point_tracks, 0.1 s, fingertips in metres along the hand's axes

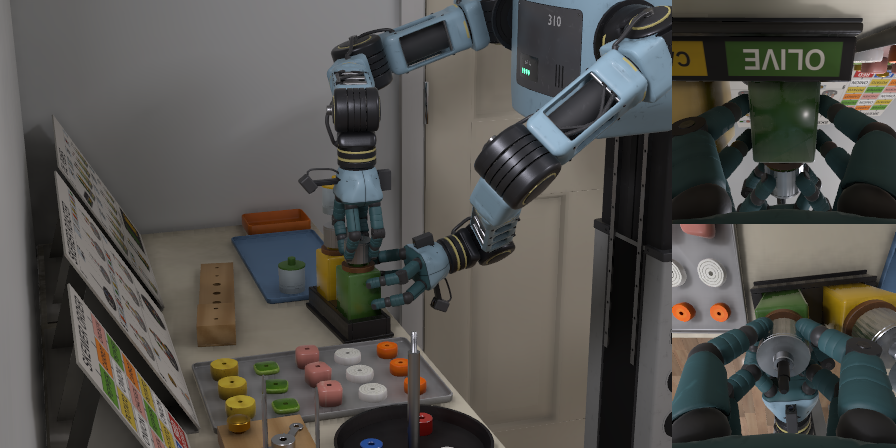R 35 38 1750, 2 95 30, -28 -28 92, 18, tips 20 -16 129, 19 18 130, -19 17 130, -19 -18 130. L 51 99 1775, -91 33 -26, 36 27 -89, 49, tips 19 33 130, 19 -33 131, -19 -32 131, -19 33 131. Base. Camera 1521, -2 -95 -30
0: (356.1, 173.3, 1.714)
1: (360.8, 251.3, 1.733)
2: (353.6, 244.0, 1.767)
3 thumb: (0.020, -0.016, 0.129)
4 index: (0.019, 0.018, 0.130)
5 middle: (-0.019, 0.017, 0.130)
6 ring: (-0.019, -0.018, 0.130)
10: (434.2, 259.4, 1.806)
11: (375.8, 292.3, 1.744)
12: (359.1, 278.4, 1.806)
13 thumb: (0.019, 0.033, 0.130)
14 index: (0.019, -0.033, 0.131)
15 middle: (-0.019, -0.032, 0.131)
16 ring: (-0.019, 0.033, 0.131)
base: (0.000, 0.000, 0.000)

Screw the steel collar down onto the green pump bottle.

0: (356.2, 172.4, 1.713)
1: (359.4, 249.1, 1.738)
2: (355.1, 244.6, 1.760)
3 thumb: (0.019, -0.002, 0.123)
4 index: (0.020, -0.010, 0.116)
5 middle: (-0.018, -0.010, 0.117)
6 ring: (-0.018, 0.011, 0.116)
10: (434.3, 259.6, 1.807)
11: (374.1, 290.9, 1.751)
12: (361.0, 280.0, 1.799)
13 thumb: (0.019, 0.005, 0.122)
14 index: (0.018, 0.011, 0.111)
15 middle: (-0.020, 0.013, 0.111)
16 ring: (-0.020, -0.011, 0.111)
